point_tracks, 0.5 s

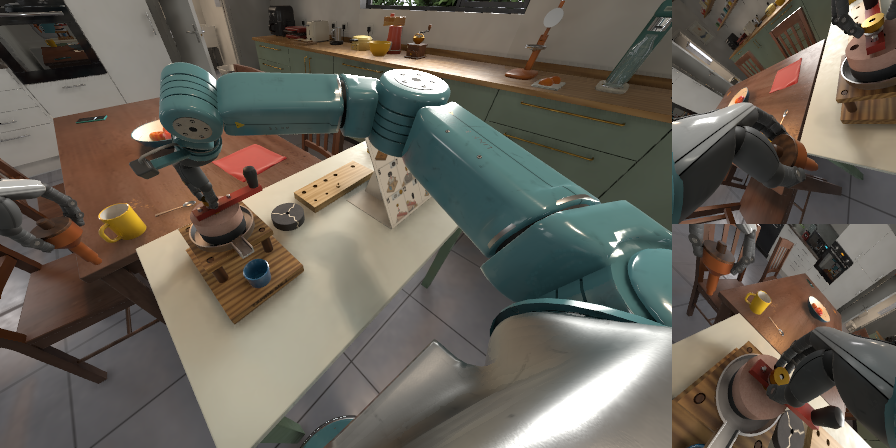R -265 -53 462, 1 70 71, -75 -47 47, 29, tips 15 25 124, 21 68 125, 4 69 125. L -502 13 408, 0 70 71, 2 71 -70, 46, tips 15 -14 124, 21 -74 125, 4 -76 125. Base. Camera 494, 0 -70 -71
0: (176.2, 141.4, 0.376)
1: (212.0, 202.4, 0.450)
2: (200.8, 192.6, 0.473)
3: (0.015, 0.025, 0.124)
4: (0.021, 0.068, 0.125)
5: (0.004, 0.069, 0.125)
10: (-13.3, 173.8, 0.323)
11: (43.5, 244.4, 0.385)
12: (74.1, 217.8, 0.431)
13: (0.015, -0.014, 0.124)
14: (0.021, -0.074, 0.125)
15: (0.004, -0.076, 0.125)
base: (0.000, 0.000, 0.000)

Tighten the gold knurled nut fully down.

0: (175.6, 140.6, 0.375)
1: (209.5, 199.6, 0.455)
2: (201.6, 194.5, 0.467)
3: (0.016, 0.034, 0.123)
4: (0.021, 0.063, 0.124)
5: (0.004, 0.067, 0.124)
10: (-13.7, 173.7, 0.323)
11: (47.0, 241.0, 0.390)
12: (70.7, 220.4, 0.426)
13: (0.017, -0.042, 0.118)
14: (0.020, -0.057, 0.121)
15: (0.004, -0.065, 0.123)
